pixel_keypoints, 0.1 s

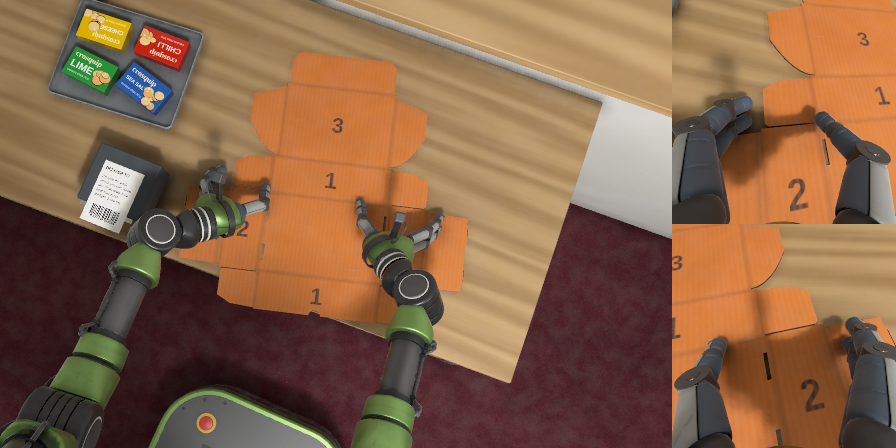R 116 -17 1530, 23 -54 81, 96 25 -10, 126, tips 0 -75 145, 12 74 147, -12 74 147. L -174 -76 1531, 26 -51 82, 95 28 -13, 70, tips 0 44 146, 12 -42 147, -12 -44 147. Base. Camera 2309, 0 -15 -99

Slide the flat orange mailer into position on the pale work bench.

R551554497522483495598513500t500501501i500500500m500500500 L376480497428452496383423498t500500500i500499500m500500501 B500500500
